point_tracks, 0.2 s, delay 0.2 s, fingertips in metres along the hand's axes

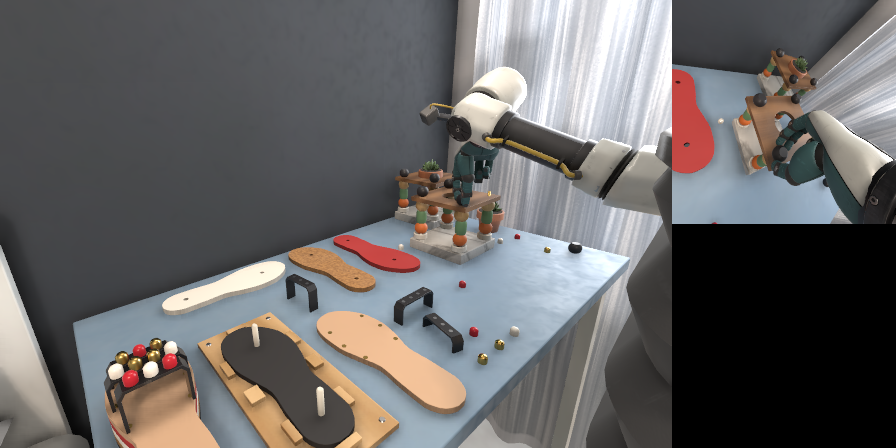R 264 -56 733, 3 94 34, 16 -34 93, 23, tips 15 28 125, 24 65 125, 6 65 125, -10 40 66, -22 39 59. Base. Camera 346, -4 -94 -33
0: (468.0, 136.5, 0.693)
1: (464.6, 198.6, 0.713)
2: (460.9, 193.1, 0.753)
3 thumb: (0.015, 0.028, 0.125)
4 index: (0.024, 0.065, 0.125)
5 middle: (0.006, 0.065, 0.125)
6 ring: (-0.010, 0.040, 0.066)
7 little: (-0.022, 0.039, 0.059)
base: (0.000, 0.000, 0.000)

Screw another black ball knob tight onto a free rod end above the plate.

0: (468.0, 136.5, 0.693)
1: (463.7, 197.3, 0.723)
2: (461.6, 194.3, 0.744)
3 thumb: (0.018, 0.060, 0.112)
4 index: (0.022, 0.049, 0.120)
5 middle: (0.006, 0.051, 0.119)
6 ring: (-0.010, 0.040, 0.063)
7 little: (-0.021, 0.039, 0.056)
